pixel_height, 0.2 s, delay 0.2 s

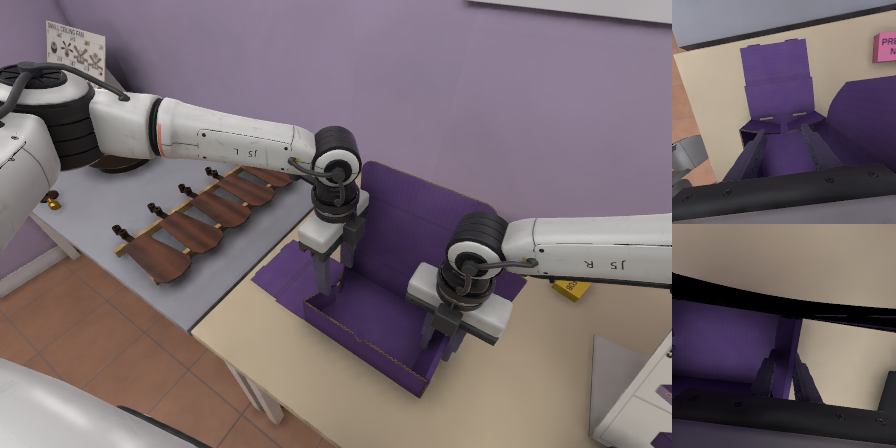R 174 530 227, 4 100 -3, 82 -5 -57, 26. L 0 485 345, 0 100 0, 56 -1 83, 64. Base. Camera 568, 0 71 70, 100 0 0

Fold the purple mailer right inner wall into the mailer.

R442348041501500501487 L334276076499500501501 B500500500
